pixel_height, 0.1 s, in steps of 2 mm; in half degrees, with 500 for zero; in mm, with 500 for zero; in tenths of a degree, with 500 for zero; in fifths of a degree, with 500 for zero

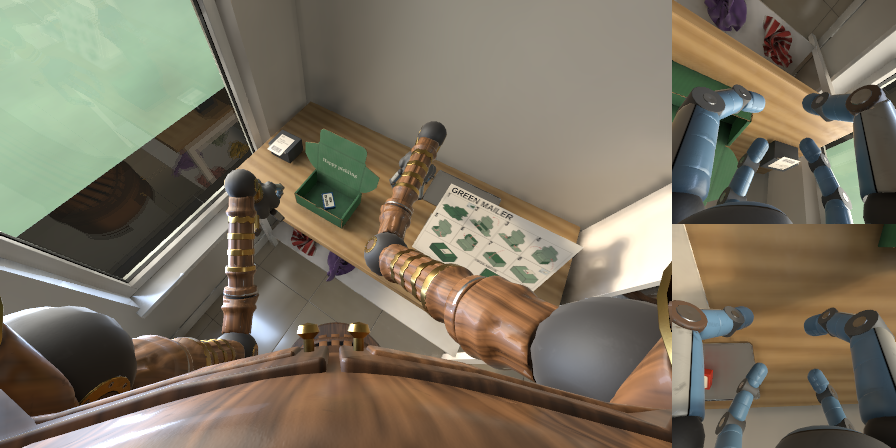R 294 859 630, 0 100 6, -19 -6 98, 99, tips 0 -59 179, 44 0 179, 0 59 178, -45 0 179. L -246 808 502, -1 93 36, -68 25 -69, 66, tips 0 42 178, 43 0 179, 0 -43 179, -42 0 178. Base. Head -1 62. Camera 1836, 0 88 47, 100 0 0

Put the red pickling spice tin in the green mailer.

R413176488499500499501t500501500i500500500m500500500r500500500 L268205514500500500501t500499500i500500500m500500500r500500500 B500500500 E501500
